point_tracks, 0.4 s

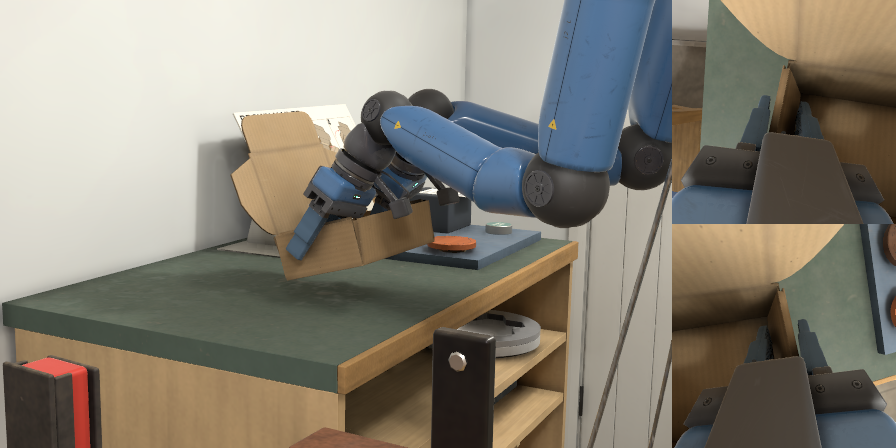R 71 8 1586, -30 77 57, 53 -36 77, 34. L -43 36 1415, -52 82 24, 53 9 84, 34. Base. Camera 371, 1 -99 -17
0: (403.9, 168.8, 1.518)
1: (370.3, 234.3, 1.565)
2: (387.1, 222.0, 1.607)
10: (348.4, 178.8, 1.386)
11: (315.5, 249.4, 1.438)
12: (294.5, 246.9, 1.392)
base: (0.000, 0.000, 0.000)

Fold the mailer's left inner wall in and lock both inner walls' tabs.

0: (401.2, 172.0, 1.531)
1: (373.8, 239.7, 1.578)
2: (390.0, 226.8, 1.619)
10: (339.5, 183.2, 1.385)
11: (310.8, 257.7, 1.430)
12: (289.9, 254.9, 1.385)
